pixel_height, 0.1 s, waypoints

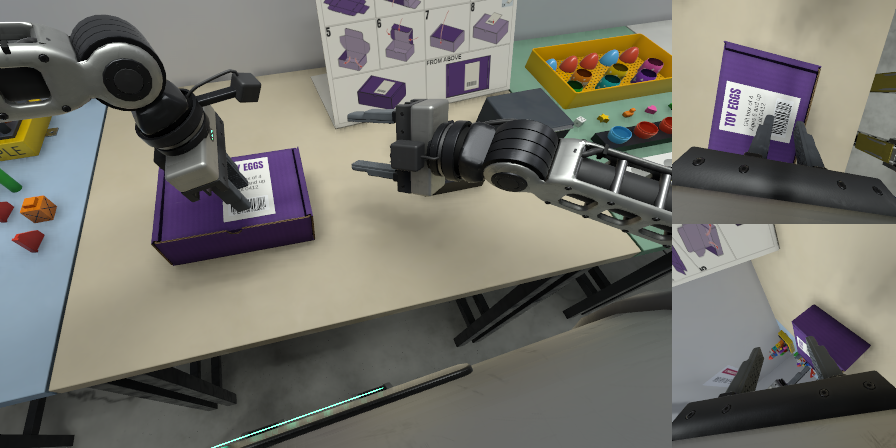R 35 338 357, -77 38 51, 11 87 -49, 60. L -136 367 289, 25 97 9, 22 3 -97, 29. Base. Head -17 57. Camera 478, 0 84 54, 100 0 0

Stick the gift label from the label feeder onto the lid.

R359141140501500500500 L223181132500501501500 B500500500 E504497
